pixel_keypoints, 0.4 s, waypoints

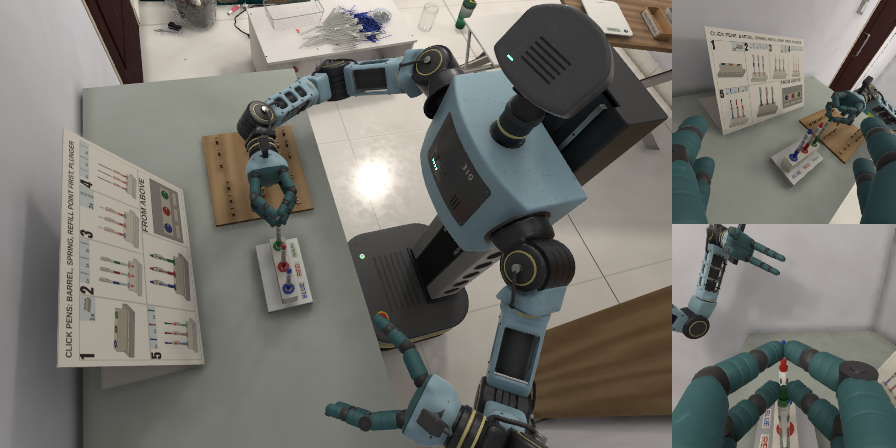R -113 -17 759, 25 90 -36, -96 19 -21, 0, tips 18 -6 130, 19 7 131, -19 9 132, -19 -10 131. L 36 197 547, -82 -39 42, 49 -86 15, 112, tips 19 66 131, 19 -66 131, -19 -66 131, -19 66 131. Base. Camera 875, 12 -45 -88

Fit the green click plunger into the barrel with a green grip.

R429408501448484502435487501t500494500i500505500m500502499r500498499 L605788500547647500502777500 B500500500
